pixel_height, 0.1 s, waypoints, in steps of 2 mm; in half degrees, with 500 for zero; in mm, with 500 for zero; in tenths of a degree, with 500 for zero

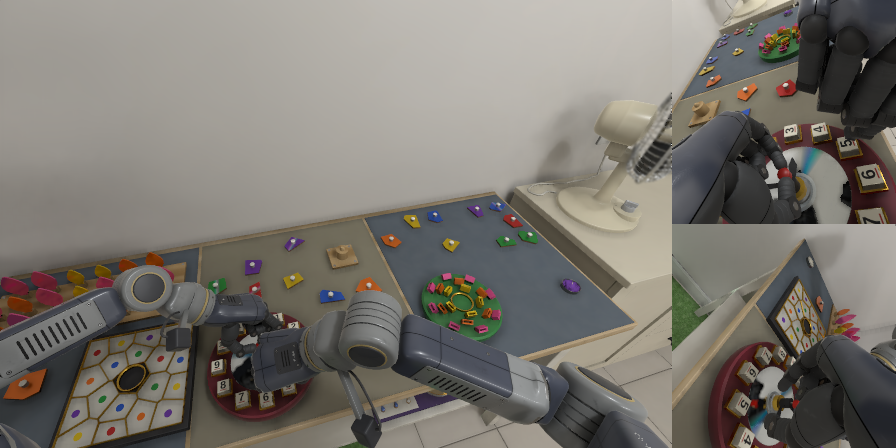R -86 531 226, -11 92 37, -96 0 -27, 14, tips 15 26 124, 16 67 125, 6 43 74, -10 40 66, -21 39 59. L -140 569 290, 20 96 -20, -85 7 -51, 2, tips 18 -34 106, 19 -57 108, 6 -44 66, -10 -42 58, -21 -41 53. Base. Camera 1415, 0 67 75, 100 0 0

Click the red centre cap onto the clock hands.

R282372442500500500499t500500500i500499500m500500500r500500500l500500499 L260347421499500500498t500499499i501504498m500500499r500499498l500499499 B500500499
